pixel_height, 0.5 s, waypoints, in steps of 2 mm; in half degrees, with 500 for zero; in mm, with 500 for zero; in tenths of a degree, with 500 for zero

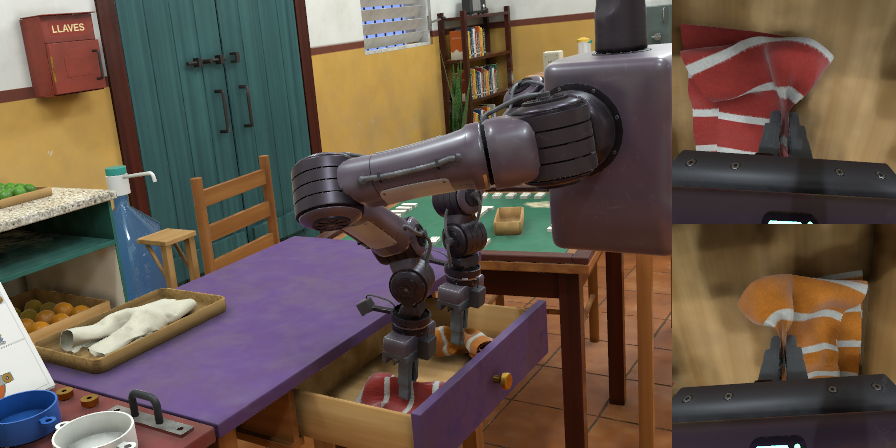R 176 614 1462, -11 99 8, 57 0 82, 5. L 59 636 1296, -12 99 8, 55 0 83, 8. Base. Camera 1341, -3 24 97, 99 11 0

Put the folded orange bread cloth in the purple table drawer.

R457336364499500500499 L410386353500501500540 B500500500
